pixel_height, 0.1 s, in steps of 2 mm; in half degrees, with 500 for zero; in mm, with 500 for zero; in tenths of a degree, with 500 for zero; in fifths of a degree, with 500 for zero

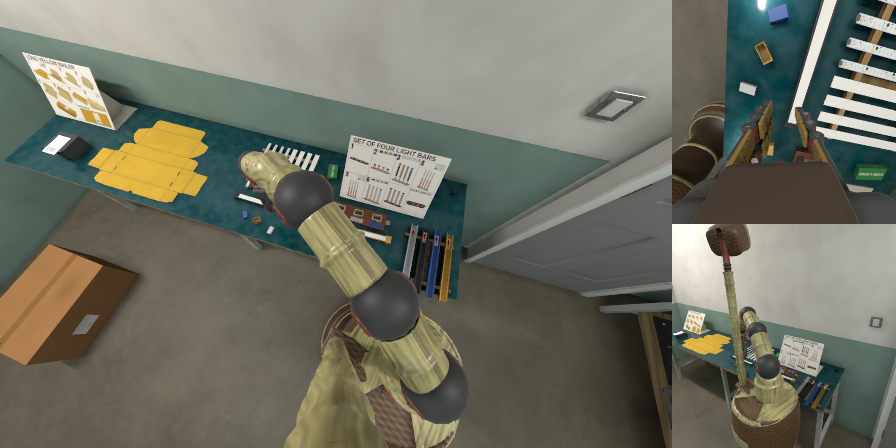R -272 870 471, 0 100 0, 3 0 100, 36. Base. Head 31 66. Camera 1722, 0 92 40, 100 0 0

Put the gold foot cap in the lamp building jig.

R260208421500494500500 B500500500
